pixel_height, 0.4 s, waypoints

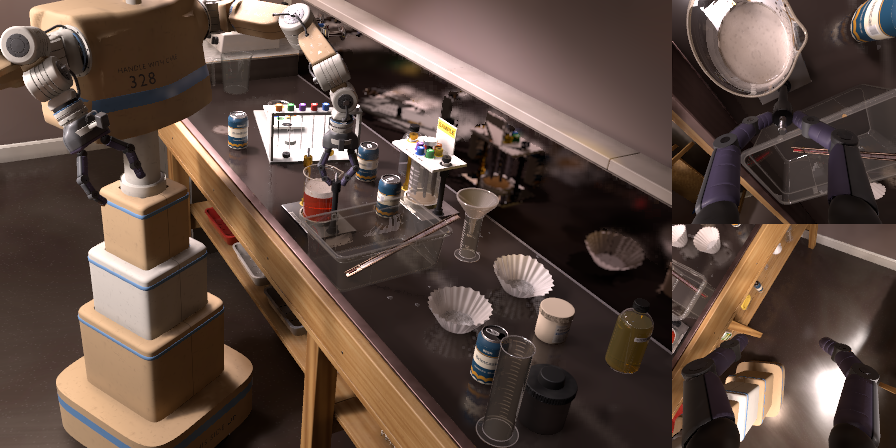R -376 689 1283, 54 82 -17, -53 18 -83, 84, tips 0 -51 146, 0 50 146. L 64 889 1754, 0 100 0, 100 0 7, 19, tips 0 17 146, 0 -19 146. Base. Camera 1059, 3 50 86, 100 -7 0

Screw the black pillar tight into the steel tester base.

R119184371500500500501t500500500i500500500 L337179170501594500485t500489496i500520492 B500500500
